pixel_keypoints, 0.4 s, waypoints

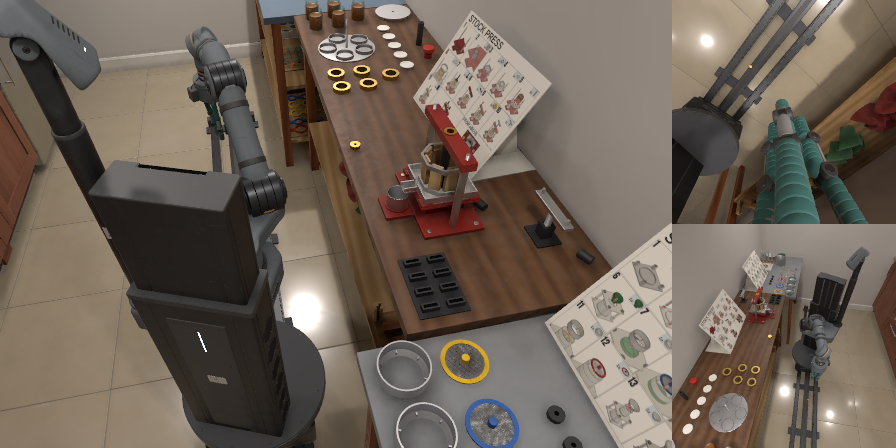R -365 -294 1559, 1 69 73, -11 -72 68, 21. Base. Camera 1648, -1 -69 -72

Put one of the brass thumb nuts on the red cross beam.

R385354547 B500500500
